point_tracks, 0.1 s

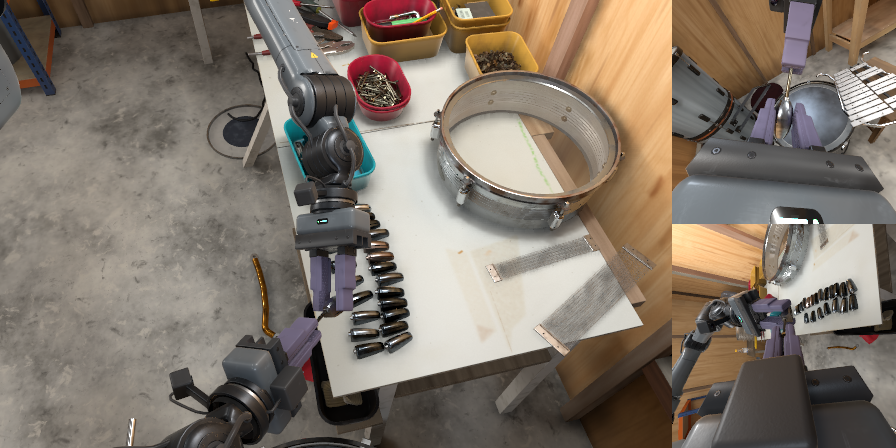R -38 135 666, 45 -43 78, 24 90 36, 7. L -4 106 721, 0 98 -19, -84 10 54, 26. Base. Camera 939, 0 -56 -83
0: (250.0, 397.6, 0.572)
1: (302.0, 322.2, 0.661)
2: (307.6, 340.3, 0.671)
10: (331.8, 214.4, 0.743)
11: (317.9, 301.8, 0.733)
12: (346.5, 300.9, 0.708)
base: (0.000, 0.000, 0.000)

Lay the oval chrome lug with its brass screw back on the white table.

0: (250.5, 398.3, 0.572)
1: (307.0, 324.2, 0.658)
2: (303.7, 339.4, 0.673)
10: (331.8, 214.2, 0.743)
11: (325.8, 301.3, 0.726)
12: (338.1, 301.0, 0.715)
